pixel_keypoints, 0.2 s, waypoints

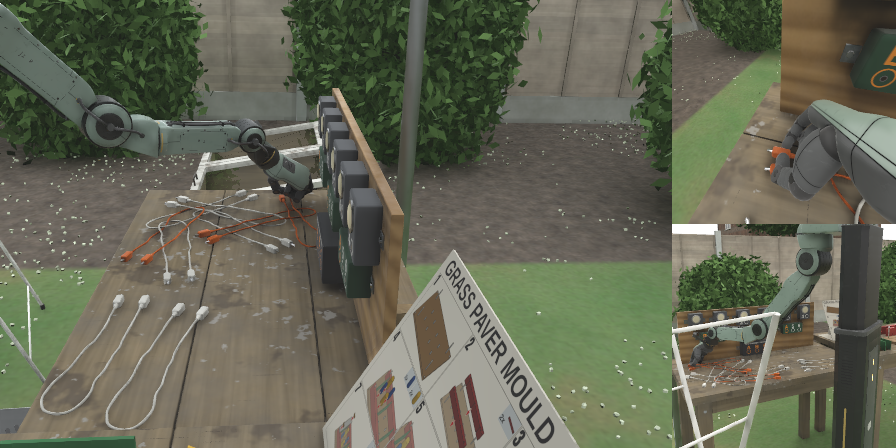R -128 -78 1741, -15 60 78, 99 13 9, 1, tips 24 41 128, 24 70 131, 8 53 76, -13 51 68. Base. Camera 613, 3 -92 -38

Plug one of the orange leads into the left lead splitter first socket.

R450410493447452495451453494t502522486i505476484m500500500r500500500 B500500500
